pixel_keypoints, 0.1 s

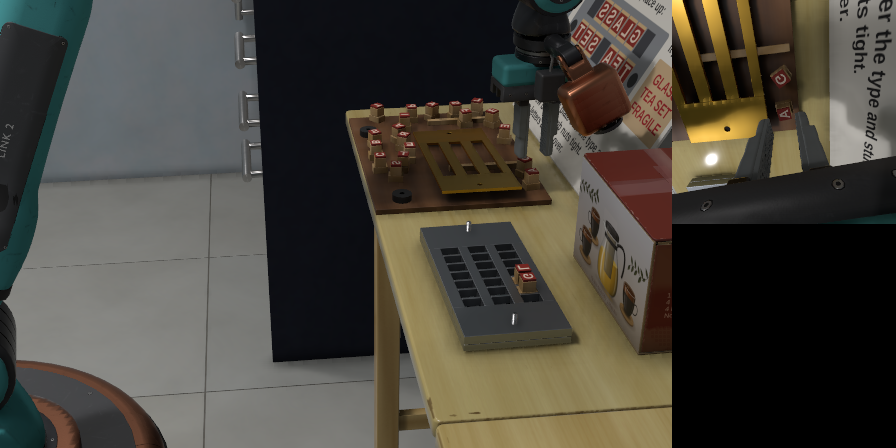R 257 -101 1354, 2 89 46, 98 -11 18, 24. Camera 606, -2 -89 -46

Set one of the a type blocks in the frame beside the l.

R702261503679394503711389503
